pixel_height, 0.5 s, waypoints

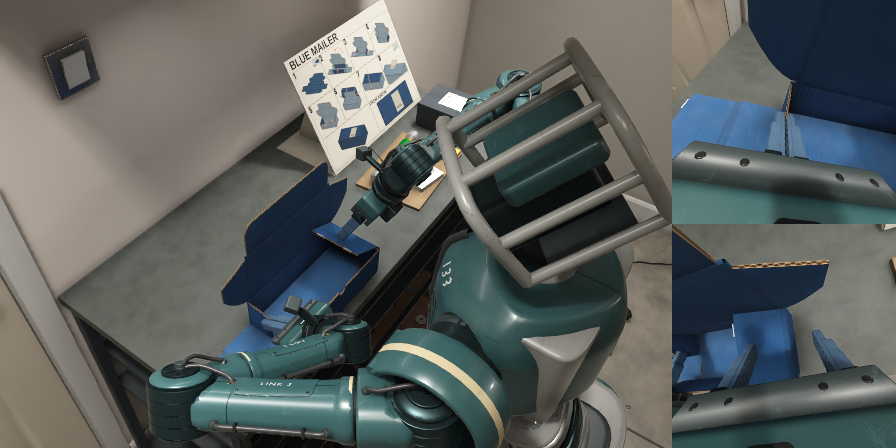R 47 868 877, -46 87 18, 53 11 84, 76. L -112 926 669, -70 49 52, 59 -1 81, 2. Base. Camera 979, 1 70 71, 100 -1 0

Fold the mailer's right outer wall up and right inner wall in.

R346243051515510492478 L269323051501500499498 B500500500
